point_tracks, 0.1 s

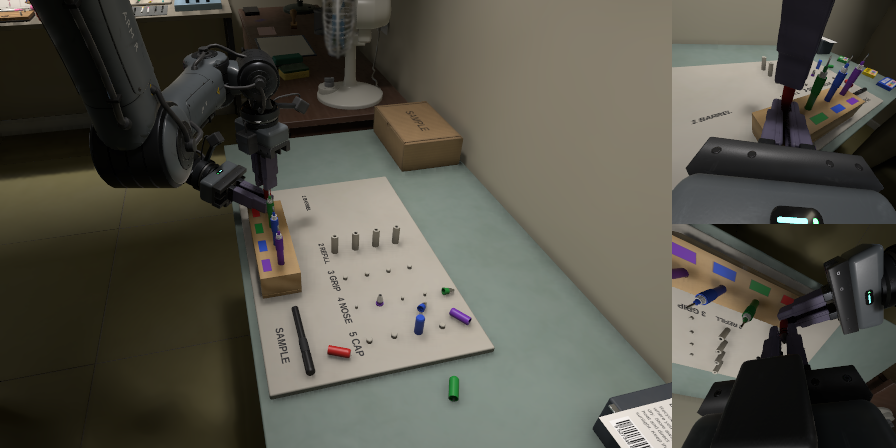R -136 -85 941, -1 80 60, -76 -40 52, 12. L -144 -43 977, 89 40 -19, -41 54 -73, 11. Base. Camera 1409, 0 -80 -60
0: (259.9, 122.2, 0.869)
1: (270.9, 182.3, 0.933)
2: (259.5, 176.4, 0.949)
10: (213.2, 178.5, 1.000)
11: (259.6, 205.4, 0.965)
12: (267.4, 197.6, 0.988)
base: (0.000, 0.000, 0.000)

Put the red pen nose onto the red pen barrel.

0: (260.0, 122.2, 0.869)
1: (273.8, 183.6, 0.929)
2: (257.0, 175.1, 0.953)
10: (213.1, 178.5, 1.000)
11: (260.8, 204.1, 0.969)
12: (265.9, 199.0, 0.984)
base: (0.000, 0.000, 0.001)
